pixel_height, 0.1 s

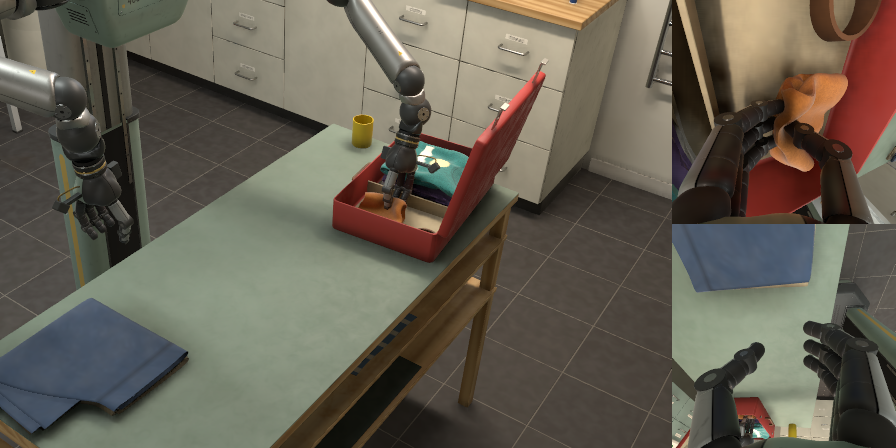R -400 990 1351, 13 99 7, -82 7 56, 45, tips 0 -32 145, 23 30 146, 0 31 146, -23 31 147. L 184 1148 1725, -21 91 -36, -44 -42 -79, 5, tips 0 9 143, 23 -8 145, 0 -14 147, -23 -7 145. Base. Camera 1190, 3 58 82, 100 -5 0

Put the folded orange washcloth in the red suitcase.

R111230200500500500501t500500500i500500500m500499500r500499500 L390201043499500501495t500491496i500502499m500509497r500501499 B500500500
